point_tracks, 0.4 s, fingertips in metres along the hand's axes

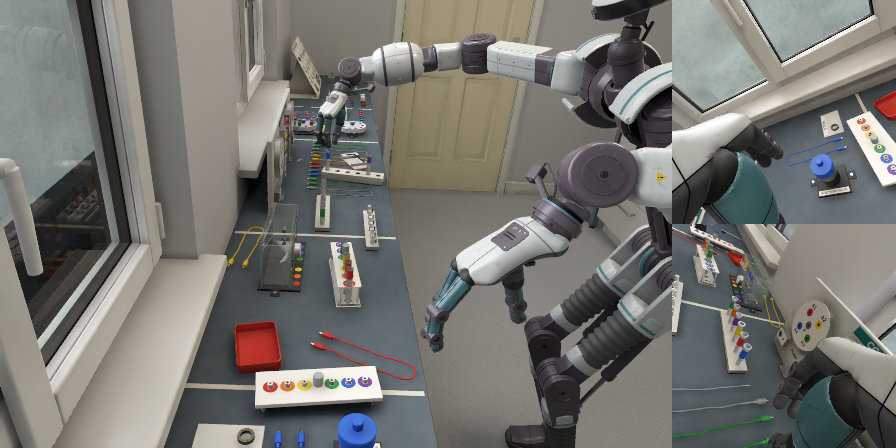R -20 -295 1852, -7 90 44, -62 31 -72, 28, tips 21 34 153, 34 82 154, 9 82 154. L 199 139 741, -4 88 47, 94 -13 32, 119, tips 22 14 152, 30 -130 154, 6 -130 154. Base. Camera 777, 4 -88 -48
0: (331.6, 106.0, 1.800)
1: (333.7, 138.5, 1.870)
2: (325.2, 141.1, 1.835)
3 thumb: (0.021, 0.034, 0.153)
4 index: (0.034, 0.082, 0.154)
5 middle: (0.009, 0.082, 0.154)
10: (491.1, 248.8, 0.685)
11: (516.3, 312.4, 0.763)
12: (432.4, 330.7, 0.719)
13 thumb: (0.022, 0.014, 0.152)
14 index: (0.030, -0.130, 0.154)
15 middle: (0.006, -0.130, 0.154)
base: (0.000, 0.000, 0.000)

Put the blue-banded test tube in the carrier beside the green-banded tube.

0: (330.9, 108.1, 1.827)
1: (332.8, 139.8, 1.897)
2: (324.9, 142.6, 1.862)
10: (491.0, 249.7, 0.684)
11: (516.4, 313.1, 0.763)
12: (432.4, 331.5, 0.720)
